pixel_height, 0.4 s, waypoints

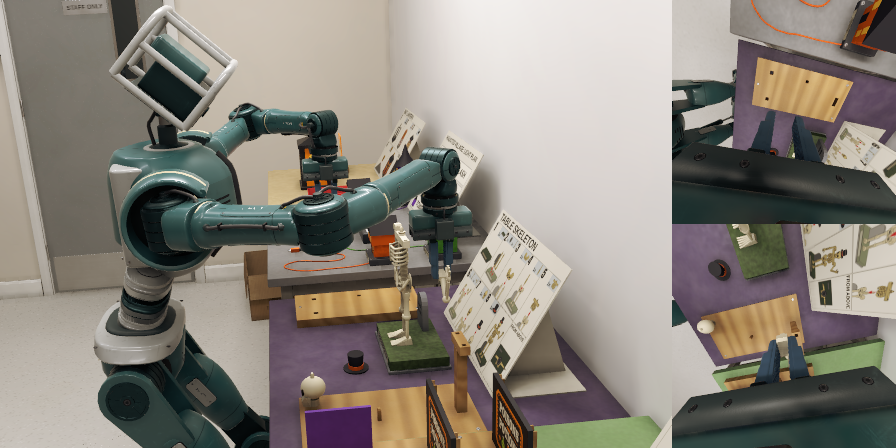R 174 511 1315, 1 100 0, 100 -1 9, 13. L -49 502 1778, 0 100 0, 100 0 9, 25. Base. Camera 775, -2 30 96, 100 5 0

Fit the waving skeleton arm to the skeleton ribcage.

R412220328494499499487 L326205272500500500500 B500500500
